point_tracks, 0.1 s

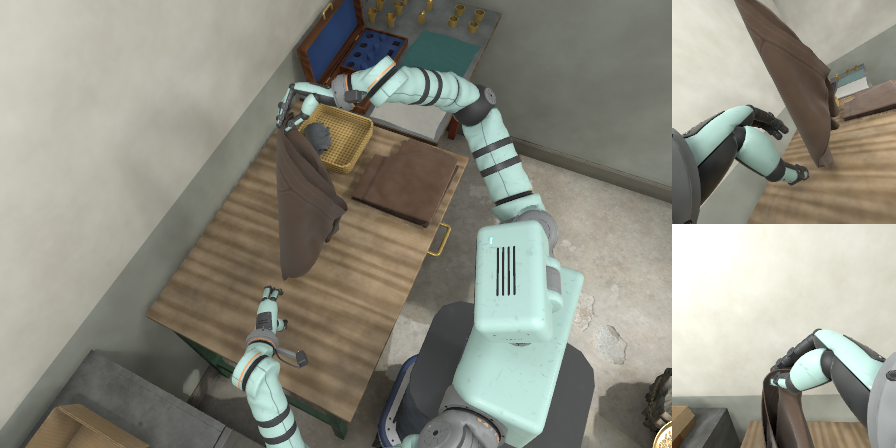R -101 -190 911, -64 74 23, -72 -68 17, 0, tips 11 29 105, 18 40 105, 3 41 107. L -122 187 1075, 21 4 98, 23 97 -8, 53, tips 13 -7 105, 18 -72 106, 4 -72 105. Base. Camera 2148, -5 -50 -86
0: (321.5, 71.1, 0.884)
1: (285.0, 125.7, 0.909)
2: (277.6, 119.0, 0.913)
3: (0.011, 0.029, 0.105)
4: (0.018, 0.040, 0.105)
5: (0.003, 0.041, 0.107)
10: (261.0, 315.3, 0.957)
11: (283.9, 323.3, 1.072)
12: (276.6, 291.1, 1.078)
13: (0.013, -0.007, 0.105)
14: (0.018, -0.072, 0.106)
15: (0.004, -0.072, 0.105)
base: (0.000, 0.000, 0.000)

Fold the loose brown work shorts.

0: (321.7, 70.9, 0.883)
1: (285.2, 125.6, 0.909)
2: (277.8, 118.8, 0.912)
3: (0.018, 0.065, 0.086)
4: (0.015, 0.018, 0.092)
5: (0.005, 0.027, 0.098)
10: (261.1, 315.4, 0.957)
11: (284.0, 323.5, 1.071)
12: (276.7, 291.1, 1.078)
15: (0.004, -0.073, 0.105)
